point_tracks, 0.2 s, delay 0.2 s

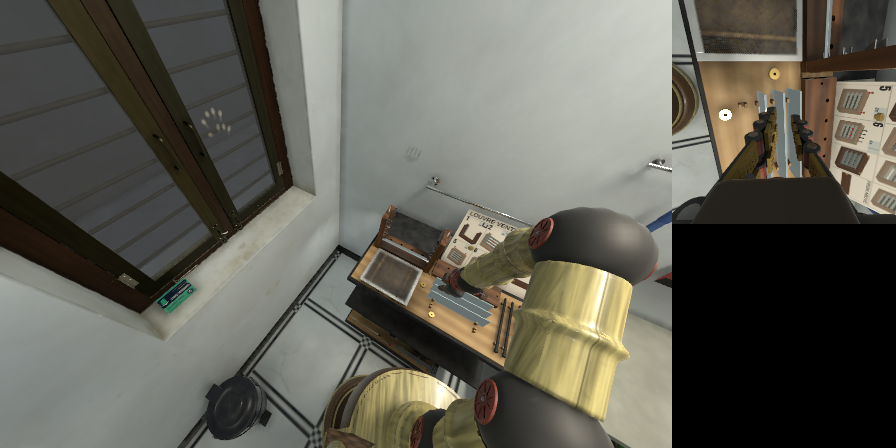R 459 258 935, 18 32 93, 51 -84 19, 20. Base. Camera 1055, 0 -64 -77
0: (453.8, 282.6, 0.823)
1: (443.0, 289.1, 0.931)
2: (446.9, 280.5, 0.939)
base: (0.000, 0.000, 0.000)

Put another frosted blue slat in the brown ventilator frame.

0: (484.7, 290.9, 0.815)
1: (468.7, 305.5, 0.902)
2: (471.3, 297.1, 0.921)
